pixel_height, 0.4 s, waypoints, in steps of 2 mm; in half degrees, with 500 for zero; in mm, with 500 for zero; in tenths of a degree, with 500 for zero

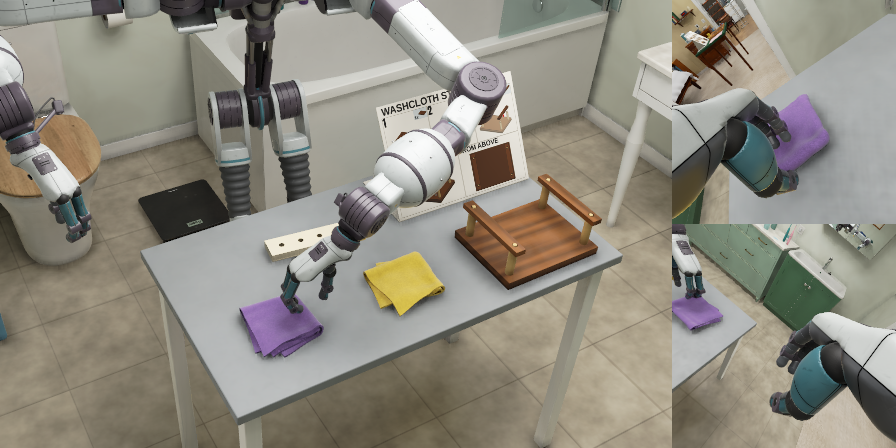R -505 1103 1309, 1 100 1, 66 0 -75, 41, tips 21 28 153, 34 89 154, 9 88 154. L -25 1353 1364, 0 100 2, 88 -1 48, 46, tips 21 -25 153, 34 -91 154, 9 -91 154. Base. Camera 2221, 2 64 77, 100 -2 0

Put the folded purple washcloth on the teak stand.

R068222559t500501500i500500500m500500500 L307300429499501499501t500500500i500500500m500500500 B500500500
